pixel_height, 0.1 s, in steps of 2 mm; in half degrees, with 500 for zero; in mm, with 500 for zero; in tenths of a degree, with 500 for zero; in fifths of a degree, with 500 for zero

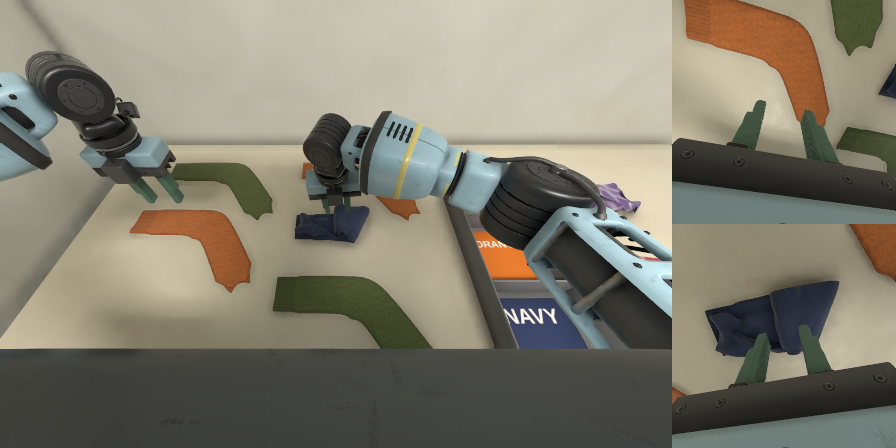R 3 463 387, 7 99 13, 100 -8 5, 36. L -343 362 334, 0 100 1, 100 0 1, 43. Base. Head 0 54. Camera 1346, 0 81 59, 100 0 0

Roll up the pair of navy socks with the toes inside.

R341204446495503514500 L163195492 B500500500
